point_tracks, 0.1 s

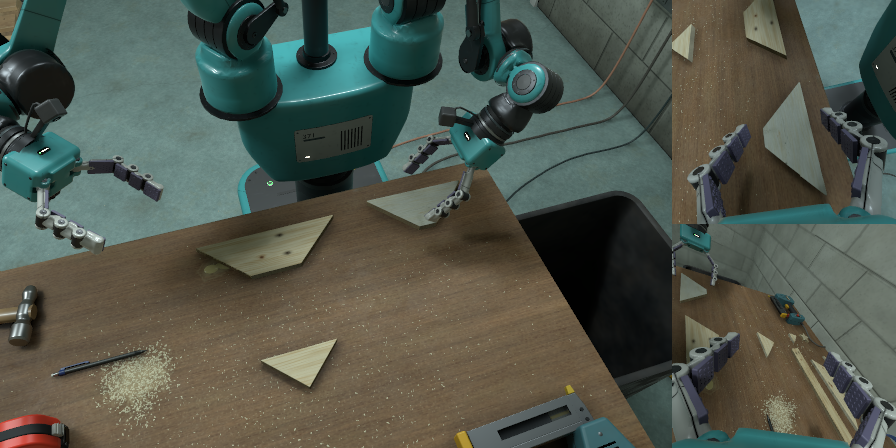R -263 -6 691, 86 50 2, -29 54 -79, 116. L 151 -57 949, -59 59 55, -27 -79 55, 101. Camera 803, 0 -57 -82
0: (52.2, 171.6, 0.688)
1: (161.8, 192.4, 0.744)
2: (99.2, 248.1, 0.637)
10: (468.5, 146.5, 0.883)
11: (407.6, 166.7, 0.982)
12: (432.1, 217.8, 0.916)

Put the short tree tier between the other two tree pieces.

0: (52.2, 171.4, 0.688)
1: (161.7, 192.3, 0.745)
2: (99.2, 247.9, 0.637)
10: (468.5, 148.0, 0.886)
11: (407.8, 168.0, 0.985)
12: (432.3, 219.1, 0.919)
